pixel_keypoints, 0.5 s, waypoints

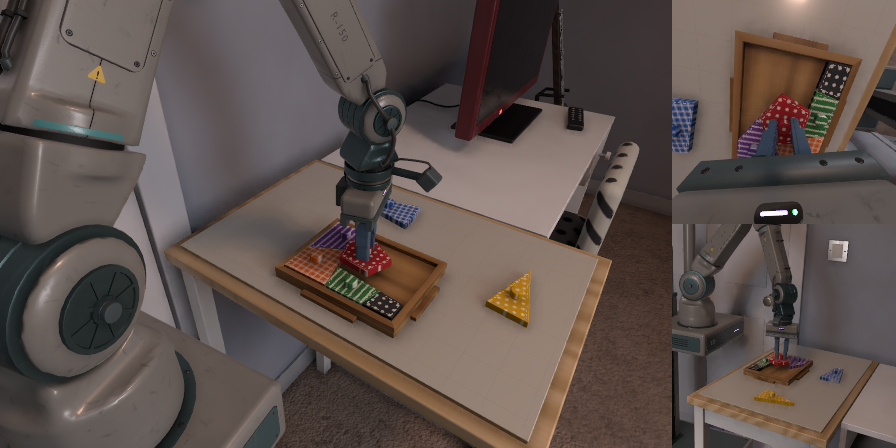R 47 37 701, 0 82 58, -34 54 -77, 18. Camera 501, 0 -82 -58

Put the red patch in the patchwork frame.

R531441506532529502526547508
